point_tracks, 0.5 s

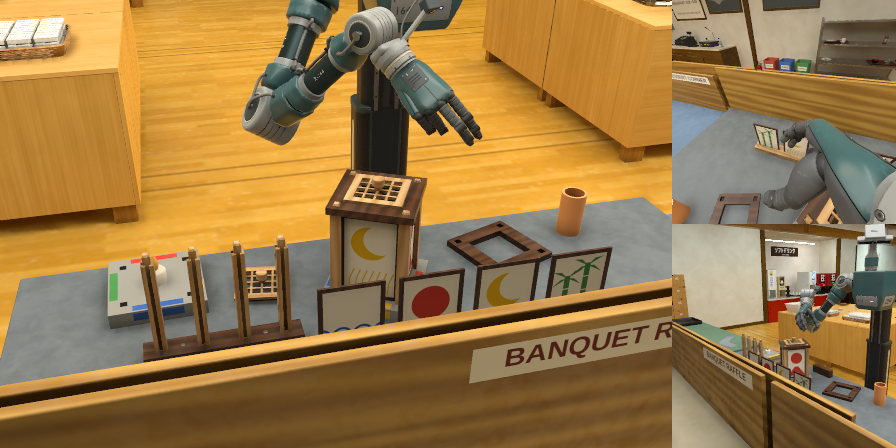R 213 -167 1190, 59 61 53, 26 48 -84, 74, tips 15 2 124, 24 92 125, 6 92 125, -10 40 66, -22 39 60. Base. Camera 800, 0 -86 -51
0: (422.9, 74.5, 1.126)
1: (448.7, 115.3, 1.230)
2: (471.3, 135.4, 1.151)
3: (0.015, 0.002, 0.124)
4: (0.024, 0.092, 0.125)
5: (0.006, 0.092, 0.125)
6: (-0.010, 0.040, 0.066)
7: (-0.022, 0.039, 0.060)
base: (0.000, 0.000, 0.000)

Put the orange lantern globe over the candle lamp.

0: (487.6, 65.3, 1.168)
1: (499.2, 103.3, 1.280)
2: (533.2, 120.4, 1.207)
3: (0.014, 0.002, 0.124)
4: (0.024, 0.091, 0.125)
6: (-0.010, 0.040, 0.065)
